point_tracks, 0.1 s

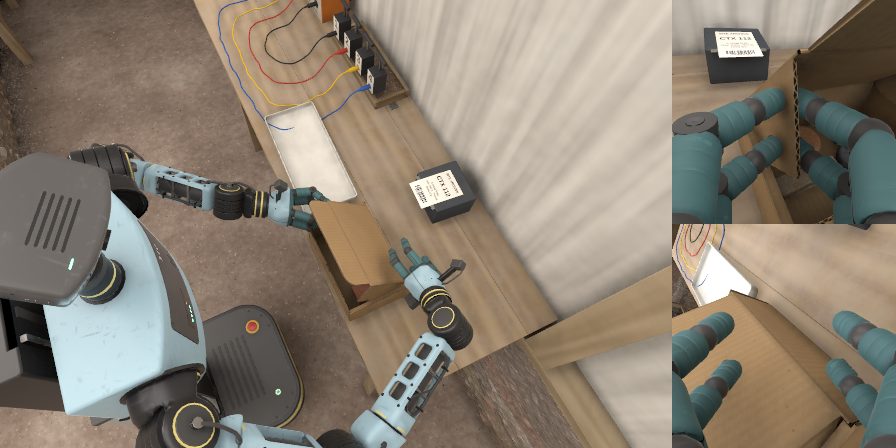R 166 75 1038, -21 -53 83, 68 53 51, 61, tips 18 -39 131, 19 38 131, -19 38 131, -19 -38 131. L -23 -31 1070, 98 9 18, 2 86 -52, 0, tips 19 8 131, 19 -6 130, -19 -7 130, -19 7 131. Base. Camera 1101, -1 -41 -91
0: (429.0, 290.9, 0.939)
1: (397.9, 247.3, 1.018)
2: (419.4, 265.2, 1.059)
3: (0.018, -0.039, 0.131)
4: (0.019, 0.038, 0.131)
5: (-0.019, 0.038, 0.131)
6: (-0.019, -0.038, 0.131)
10: (272.9, 204.7, 1.048)
11: (324.9, 213.2, 1.065)
12: (324.9, 206.0, 1.075)
13: (0.019, 0.008, 0.131)
14: (0.019, -0.006, 0.130)
15: (-0.019, -0.007, 0.130)
16: (-0.019, 0.007, 0.131)
base: (0.000, 0.000, 0.000)

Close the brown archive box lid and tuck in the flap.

0: (421.6, 295.1, 0.946)
1: (391.5, 251.2, 1.024)
2: (413.1, 269.1, 1.066)
5: (-0.019, 0.039, 0.132)
6: (-0.019, -0.039, 0.131)
10: (273.3, 204.9, 1.049)
11: (325.3, 213.5, 1.066)
12: (325.3, 206.3, 1.076)
13: (0.019, -0.003, 0.126)
14: (0.019, 0.004, 0.126)
15: (-0.019, 0.004, 0.125)
16: (-0.019, -0.010, 0.122)
